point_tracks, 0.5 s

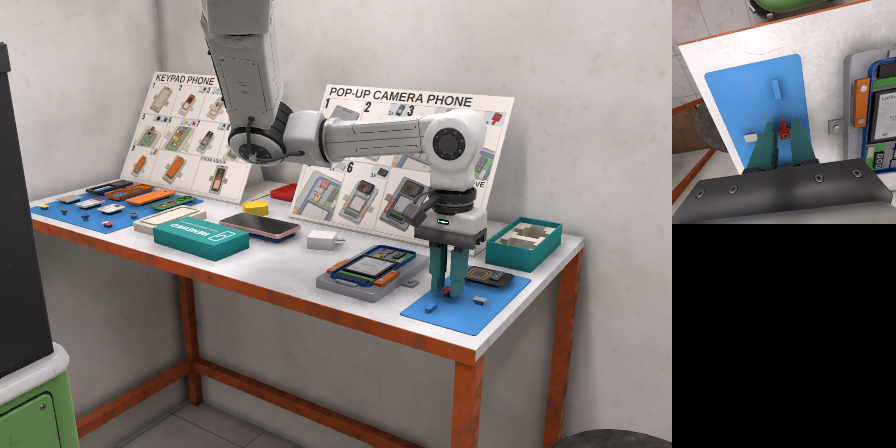R 170 92 997, 1 95 32, -82 -17 55, 21. Base. Camera 432, -1 -95 -32
0: (450.3, 208.1, 0.959)
1: (459.2, 286.6, 0.986)
2: (434.5, 280.5, 1.009)
base: (0.000, 0.000, 0.000)

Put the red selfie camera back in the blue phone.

0: (450.4, 208.1, 0.959)
1: (452.9, 285.0, 0.992)
2: (440.9, 282.0, 1.003)
